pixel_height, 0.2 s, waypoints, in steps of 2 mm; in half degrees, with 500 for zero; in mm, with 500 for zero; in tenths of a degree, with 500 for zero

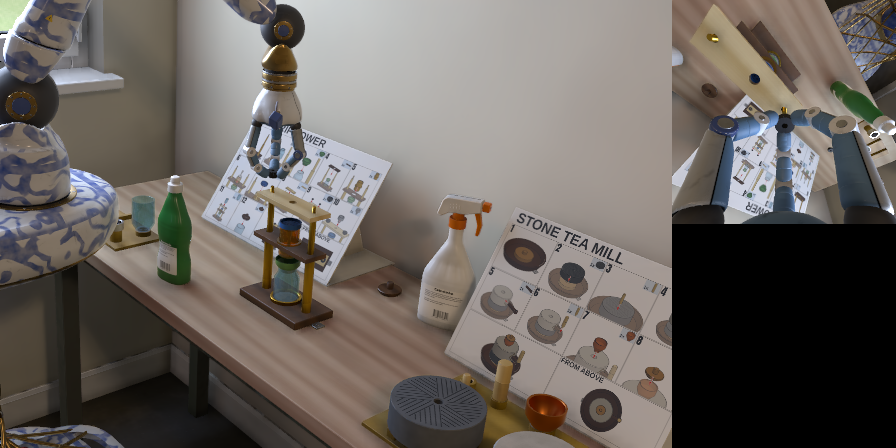R -69 497 1461, 0 100 -1, -88 0 48, 17, tips 0 -16 144, 15 9 144, -14 8 144. Base. Camera 1441, 3 37 93, 100 -8 0

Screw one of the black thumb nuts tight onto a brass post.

R273172469500500500485t500509496i488494494m511494494 B500500500
